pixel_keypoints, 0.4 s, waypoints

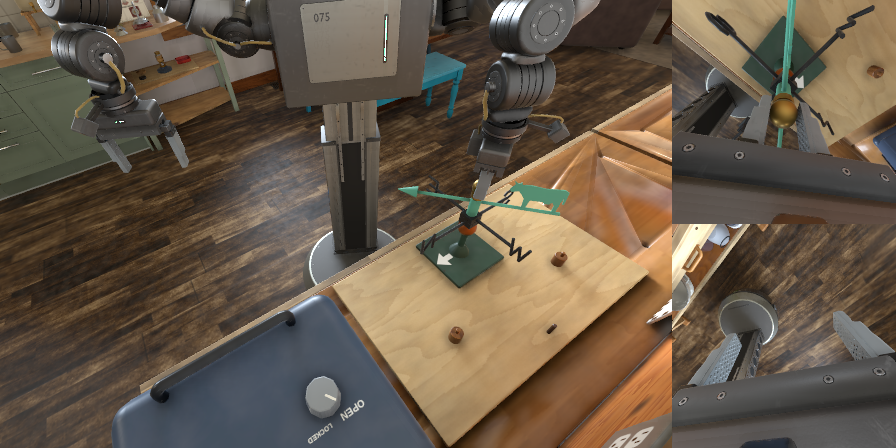R -371 -125 660, 7 67 74, -100 9 2, 110. L 291 -74 643, 8 67 74, -45 68 -57, 30. Camera 679, -7 -67 -74

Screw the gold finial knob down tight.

R286325500 L661365499634448516653439482
